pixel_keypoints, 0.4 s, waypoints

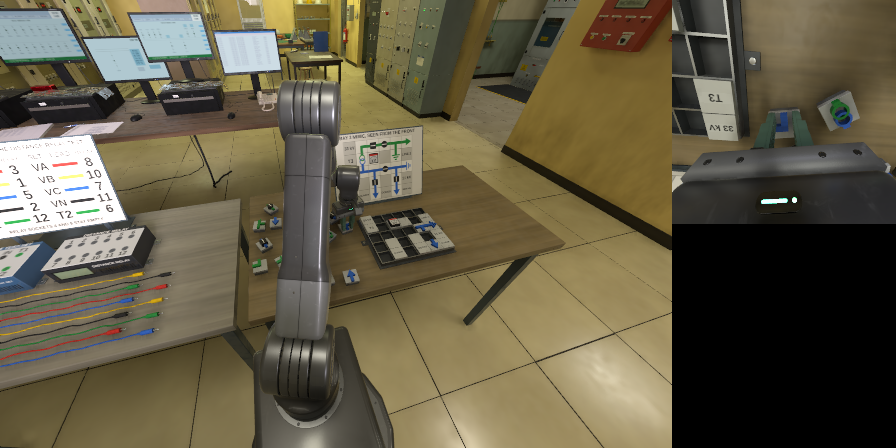R 45 9 906, 1 72 69, -91 29 -29, 23. Base. Head -16 43. Camera 1469, 0 -73 -69

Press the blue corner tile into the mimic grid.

R511467501513502498508503504 B500500500
